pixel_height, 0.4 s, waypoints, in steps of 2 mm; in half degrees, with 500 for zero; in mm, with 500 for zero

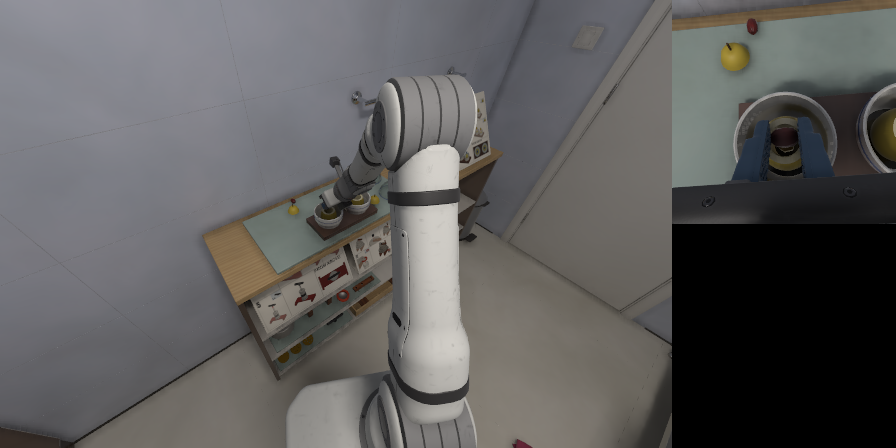R -24 561 672, -37 78 49, 80 1 59, 23. Camera 1472, 0 70 72, 100 0 0

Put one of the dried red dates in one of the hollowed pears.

R327205450500500500515
